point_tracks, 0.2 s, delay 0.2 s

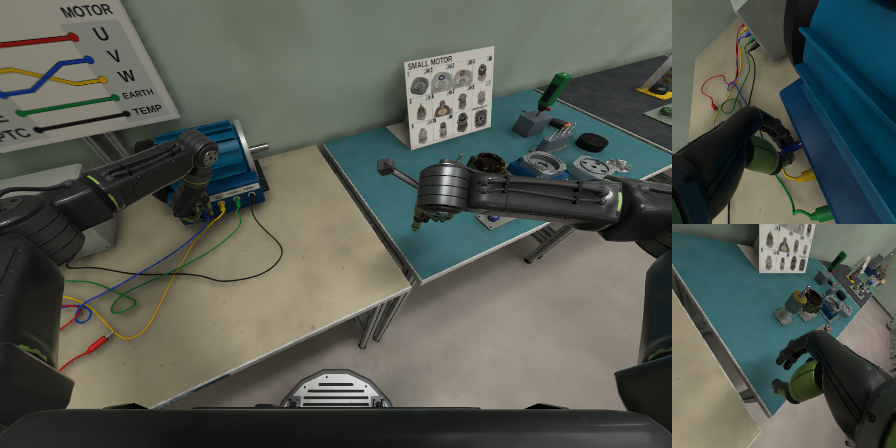R 195 -7 567, -6 58 81, 62 -61 49, 21, tips 15 28 124, 24 65 125, 6 65 125, -10 40 66, -21 39 60. L -371 -26 687, 13 50 86, 87 -47 14, 8, tips 15 -34 125, 24 -57 125, 7 -58 125, -10 -43 56, -22 -42 51. Base. Head 0 52. Camera 584, 0 -62 -79
0: (440.0, 183.1, 0.469)
1: (414.7, 225.4, 0.556)
2: (422.8, 214.7, 0.577)
3: (0.015, 0.028, 0.124)
4: (0.024, 0.065, 0.125)
5: (0.006, 0.065, 0.125)
6: (-0.010, 0.040, 0.066)
7: (-0.021, 0.039, 0.060)
10: (173.9, 187.0, 0.585)
11: (208.4, 211.3, 0.689)
12: (198.9, 216.0, 0.685)
13: (0.015, -0.034, 0.125)
14: (0.024, -0.057, 0.125)
15: (0.007, -0.058, 0.125)
16: (-0.010, -0.043, 0.056)
17: (-0.022, -0.042, 0.051)
base: (0.000, 0.000, 0.000)
head: (0.001, 0.901)

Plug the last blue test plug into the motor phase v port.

0: (440.1, 183.2, 0.469)
1: (414.7, 225.5, 0.556)
2: (422.8, 214.7, 0.576)
4: (0.023, 0.065, 0.125)
7: (-0.021, 0.039, 0.059)
10: (174.0, 185.8, 0.587)
11: (207.0, 211.0, 0.691)
12: (200.4, 214.2, 0.689)
13: (0.018, -0.057, 0.116)
14: (0.022, -0.047, 0.121)
15: (0.006, -0.048, 0.120)
16: (-0.010, -0.042, 0.056)
17: (-0.021, -0.042, 0.051)
